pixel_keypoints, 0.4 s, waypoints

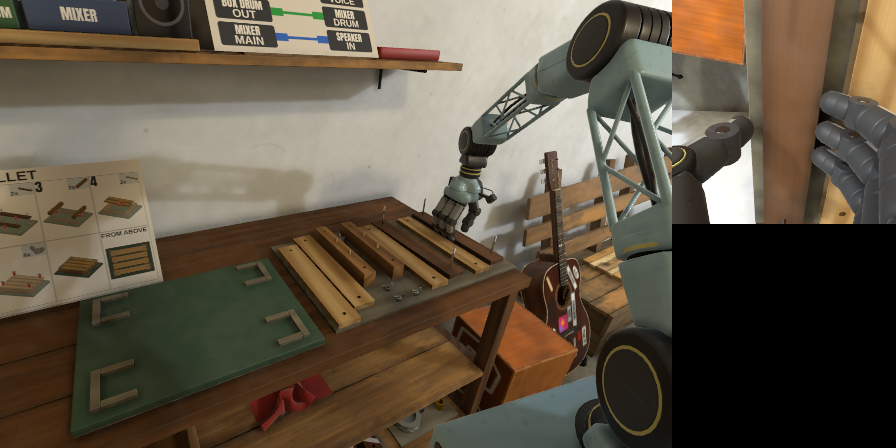R 381 14 1153, -7 89 45, -87 16 -46, 58, tips 0 -41 176, 30 41 178, 0 41 178, -30 41 178. Base. Camera 546, 6 -89 -45

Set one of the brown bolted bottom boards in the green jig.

R626457502627505504607512500t500498500i500499500m500499500r500499500
